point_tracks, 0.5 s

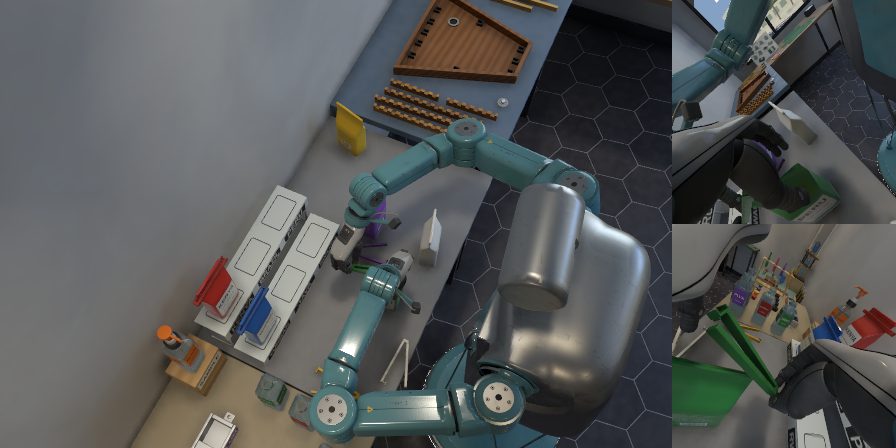R 37 103 1607, 16 54 83, -74 62 -27, 6, tips 14 33 124, 21 58 126, 4 50 123. L 155 136 1554, 6 45 89, -37 84 -40, 62, tips 15 -8 124, 21 -85 126, 4 -85 126. Base. Camera 1641, -6 -45 -89
0: (342.8, 239.3, 1.508)
1: (353.4, 260.9, 1.611)
2: (346.0, 267.4, 1.604)
3: (0.014, 0.033, 0.124)
4: (0.021, 0.058, 0.126)
5: (0.004, 0.050, 0.123)
10: (400.6, 259.1, 1.447)
11: (393.2, 293.8, 1.537)
12: (404.5, 264.5, 1.570)
13: (0.015, -0.008, 0.124)
14: (0.021, -0.085, 0.126)
15: (0.004, -0.085, 0.126)
base: (0.000, 0.000, 0.000)

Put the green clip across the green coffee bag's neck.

0: (334.3, 234.4, 1.509)
1: (344.5, 257.0, 1.611)
2: (338.7, 262.1, 1.606)
3: (0.018, 0.047, 0.121)
4: (0.020, 0.044, 0.121)
5: (0.004, 0.051, 0.123)
10: (400.9, 254.1, 1.422)
11: (393.4, 289.8, 1.512)
12: (404.9, 260.0, 1.545)
13: (0.016, -0.008, 0.124)
